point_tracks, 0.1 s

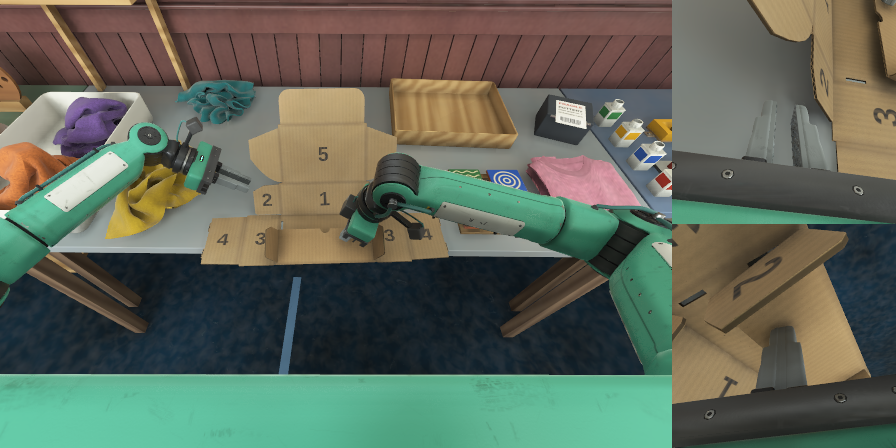R 22 24 660, -36 44 82, -30 78 -55, 0. L -220 -97 728, 82 32 48, 2 81 -59, 14. Base. Head 0 54. Camera 1342, 0 -59 -81
0: (370.0, 207.4, 0.561)
1: (346.2, 230.3, 0.665)
2: (343.6, 237.7, 0.654)
10: (191.3, 161.8, 0.670)
11: (242.3, 188.1, 0.718)
12: (244.5, 177.7, 0.738)
base: (0.000, 0.000, 0.000)
head: (0.001, 0.941)

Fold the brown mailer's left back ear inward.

0: (368.8, 210.8, 0.569)
1: (345.2, 233.4, 0.672)
2: (342.6, 240.7, 0.661)
10: (204.9, 168.0, 0.682)
11: (255.1, 192.2, 0.726)
12: (256.9, 181.7, 0.746)
